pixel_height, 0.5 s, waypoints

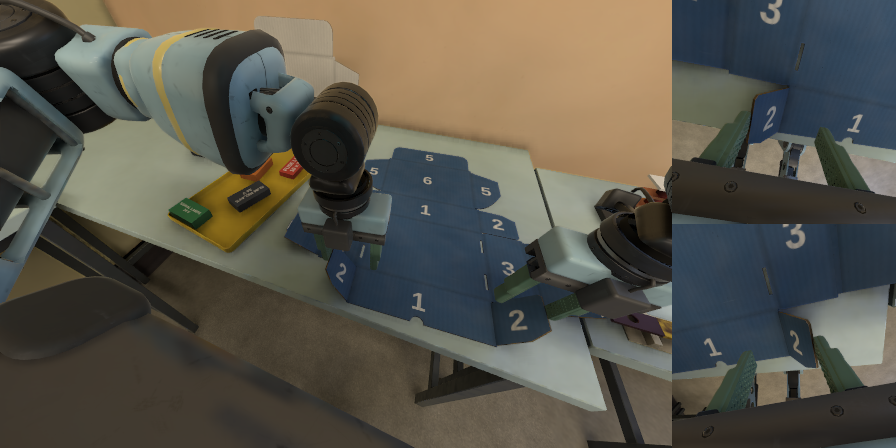R 271 315 129, -11 99 4, 95 12 -30, 61. L 23 317 205, 11 99 -2, 95 -11 -29, 69. Base. Head 22 49. Camera 395, 0 76 65, 100 0 0

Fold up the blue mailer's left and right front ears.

R491290080510500531467 L378262079490501468459 B500500500 E499500
